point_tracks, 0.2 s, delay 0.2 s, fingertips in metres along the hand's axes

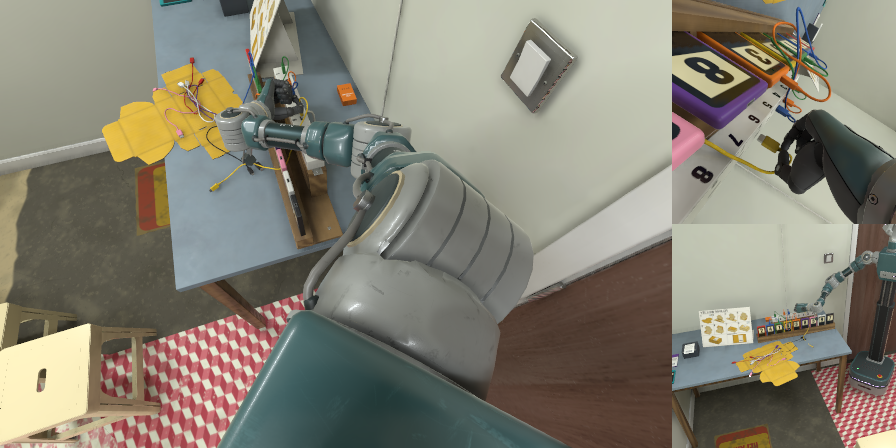R -86 -315 792, 89 -24 39, -43 -74 52, 0, tips 18 38 106, 19 52 109, 7 45 63, -10 44 55, -22 42 50. Base. Head -63 62. Camera 1564, 0 -47 -88
0: (255.8, 105.2, 0.745)
1: (303.3, 102.8, 0.787)
2: (300.3, 98.7, 0.797)
3 thumb: (0.018, 0.038, 0.106)
4 index: (0.019, 0.052, 0.109)
5 middle: (0.007, 0.045, 0.063)
6 ring: (-0.010, 0.044, 0.055)
7 little: (-0.022, 0.042, 0.050)
base: (0.000, 0.000, 0.000)
head: (-1.097, 1.081)

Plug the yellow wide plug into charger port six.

0: (255.4, 106.7, 0.746)
1: (302.6, 102.8, 0.787)
2: (299.4, 98.5, 0.798)
3 thumb: (0.018, 0.047, 0.101)
4 index: (0.021, 0.043, 0.103)
7 little: (-0.022, 0.042, 0.051)
